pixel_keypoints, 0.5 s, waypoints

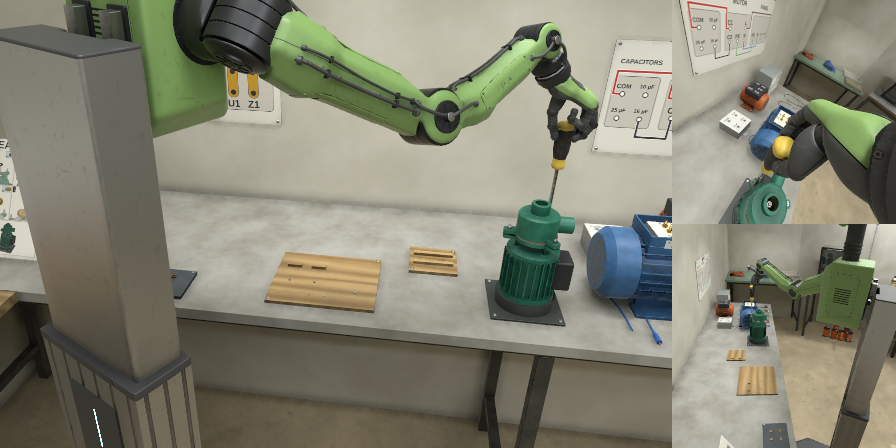R 473 -186 1214, -1 79 61, 100 3 -2, 23, tips 14 26 124, 23 65 125, 6 64 124, -10 43 56. Base. Camera 767, 2 -89 -46

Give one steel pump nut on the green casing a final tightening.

R736299480718364503733366497t502516496i499492498m500494498r500500500 B500500500
